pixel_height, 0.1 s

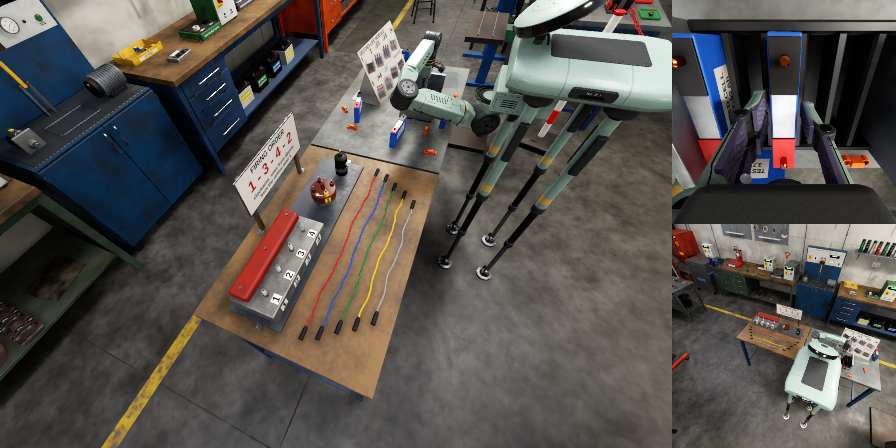R 400 849 1421, 0 100 0, 39 0 92, 36. Base. Camera 947, -6 82 57, 100 7 0

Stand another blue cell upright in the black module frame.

R422087120500499500500 B500500500
